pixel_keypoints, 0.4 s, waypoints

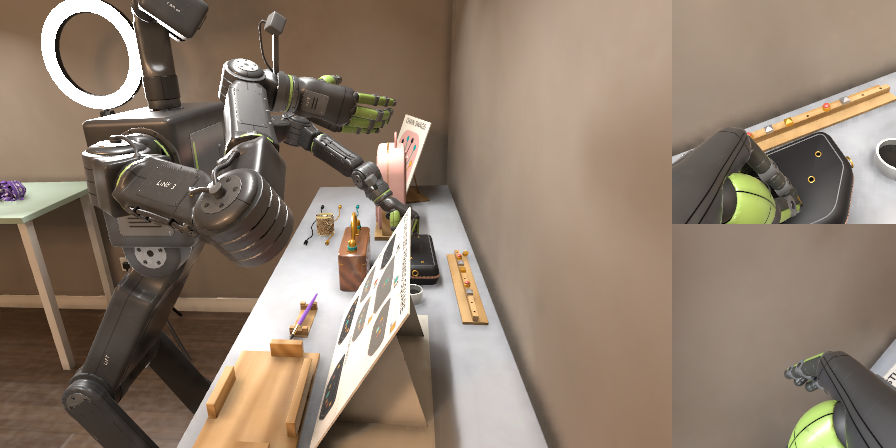R 47 -236 821, 56 -30 77, 78 50 -37, 96, tips 15 -12 123, 21 106 124, 4 106 125, -13 107 122, -28 104 102. L 187 59 1239, 1 100 -3, -99 1 13, 0, tips 15 -38 125, 17 -47 124, 6 -43 71, -10 -40 63, -21 -39 57. Base. Camera 577, -5 -94 -35

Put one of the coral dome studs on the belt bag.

R485311500499284500550322500 L578453498572519502586519501t500514499i497479502m500500503r500500502l500500502
